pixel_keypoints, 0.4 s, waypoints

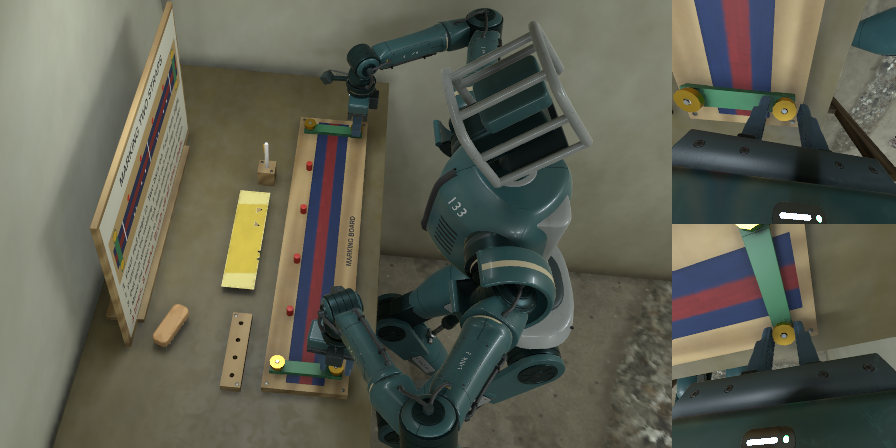R 52 -241 2009, -5 62 78, 10 -77 63, 27. L 0 278 1589, -5 62 78, 98 19 -9, 38. Base. Camera 2262, 5 -62 -78

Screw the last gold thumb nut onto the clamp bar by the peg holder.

R523299500514358504526350496 L502663500510698509488723490
